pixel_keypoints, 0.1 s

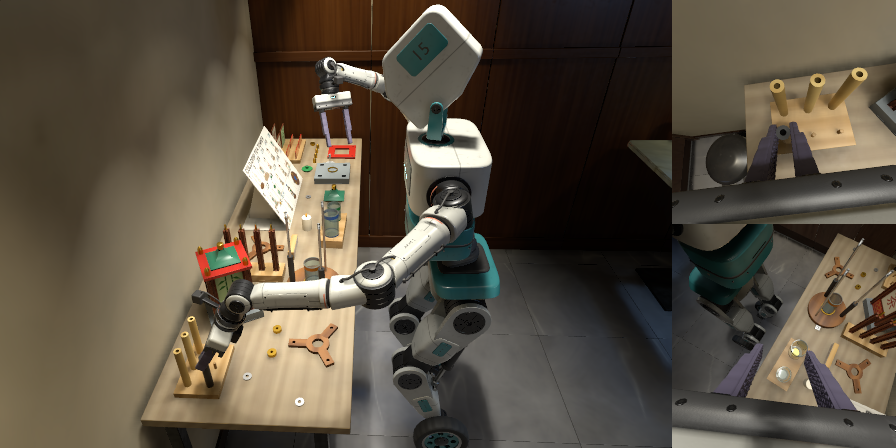R 12 -288 1658, 18 98 9, -95 19 -23, 66. L -336 347 1195, -47 71 52, 6 -56 82, 19. Base. Camera 1060, -3 -83 -56

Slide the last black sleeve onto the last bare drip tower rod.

R496326500 L383652490367688487364701494 B500500500
